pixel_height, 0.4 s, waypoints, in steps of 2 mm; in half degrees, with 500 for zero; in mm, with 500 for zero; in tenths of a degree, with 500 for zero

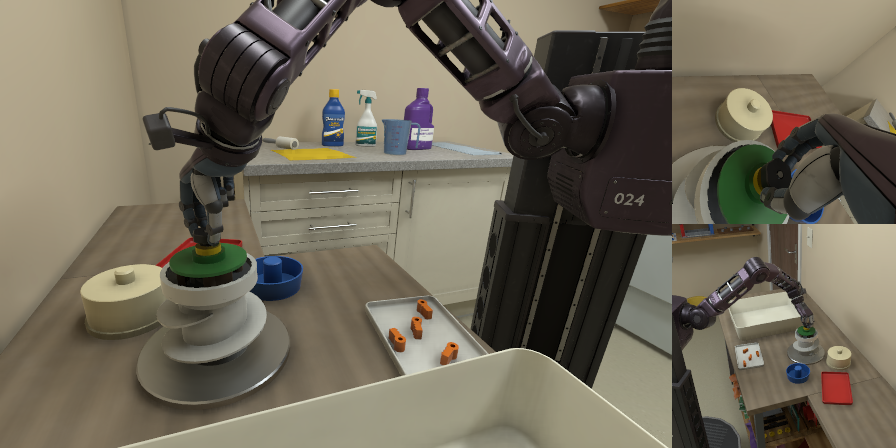R -153 160 401, 0 100 1, -66 -1 75, 26, tips 13 19 104, 20 57 105, 5 58 105, -8 34 52, -17 33 47. Base. Camera 1139, 1 34 94, 100 -4 0

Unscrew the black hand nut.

R205230490499399499486t501522493i499489497m500491496r500500497l500500497 B500500500
